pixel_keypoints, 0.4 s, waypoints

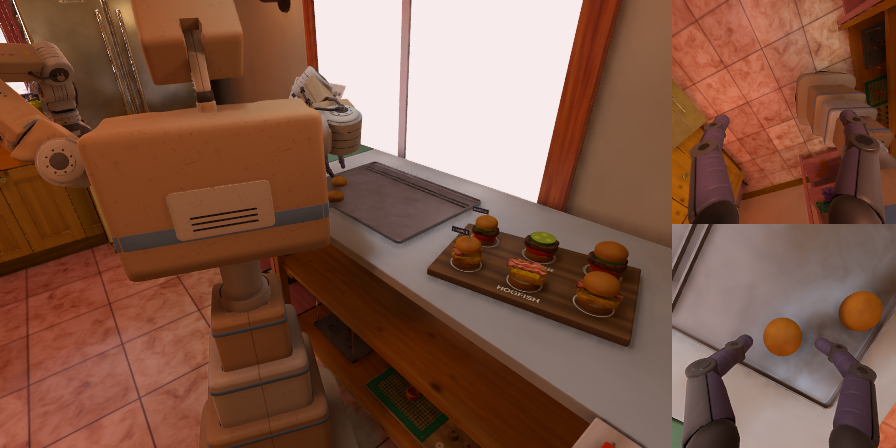R 5 -203 1410, 35 88 32, -45 46 -77, 73, tips 0 -45 146, 0 45 146. L -687 -135 1062, 5 87 48, 97 -17 20, 126, tips 0 75 146, 0 -74 147. Base. Camera 572, -5 -87 -49

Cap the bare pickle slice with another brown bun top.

R491388515508426517496441512t500500500i500500500 L238363500282421500226432500 B500500500
